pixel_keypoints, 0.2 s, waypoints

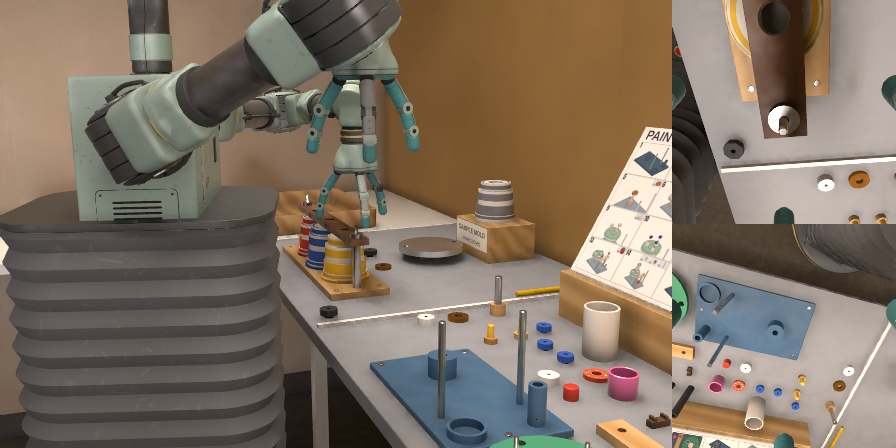R 40 -106 978, 2 98 21, -3 -21 98, 142, tips 0 -82 147, 71 41 147, -71 41 147. L 42 -21 1502, 2 98 21, 74 -16 65, 142, tips 0 79 147, 69 -40 147, -69 -40 147. Base. Camera 473, -2 -98 -21

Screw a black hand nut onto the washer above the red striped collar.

R527248500i500500500 L520394527541470526500484528t500489499i491506499m510505499 B500500500
